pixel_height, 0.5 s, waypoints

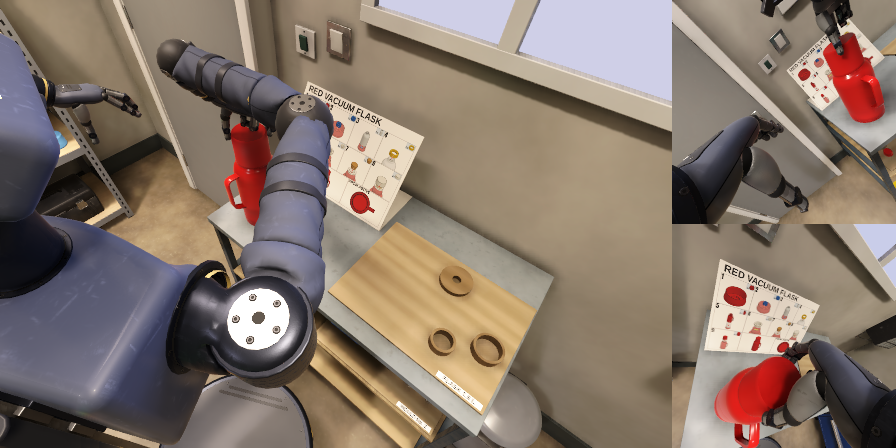R -197 515 703, 0 100 1, 96 0 29, 83, tips 16 -2 124, 24 96 125, 6 95 125, -10 43 56, -22 42 51. L -532 525 729, 19 97 18, -72 26 -65, 96, tips 15 12 123, 21 -106 124, 4 -106 125, -13 -107 122, -28 -104 102. Camera 817, 2 78 63, 100 -3 0

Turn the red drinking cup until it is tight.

R248131302499500500509t500495500i500505500m500505500r500500500l501499501 L115125291500500500500
